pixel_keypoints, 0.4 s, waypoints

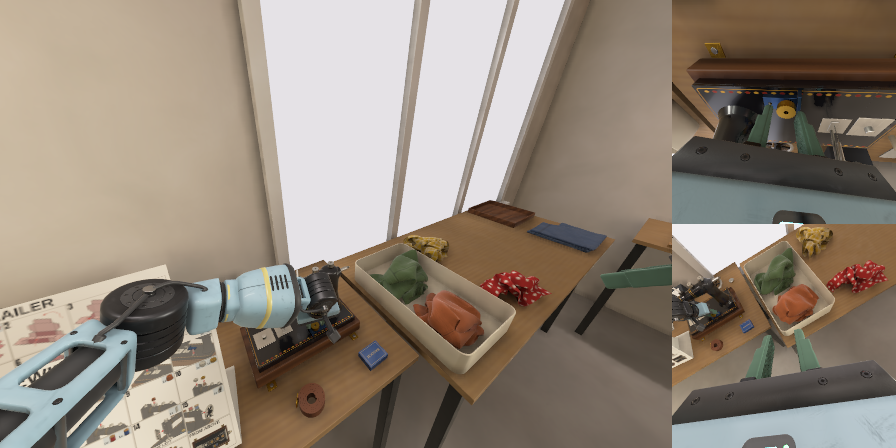R 415 78 321, -16 36 92, 97 -9 21, 30. L -63 298 678, -11 67 74, -95 14 -28, 31. Base. Camera 1463, 0 -89 -45

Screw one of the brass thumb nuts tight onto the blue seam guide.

R905555499 L491613530473655479483637517 B500500500
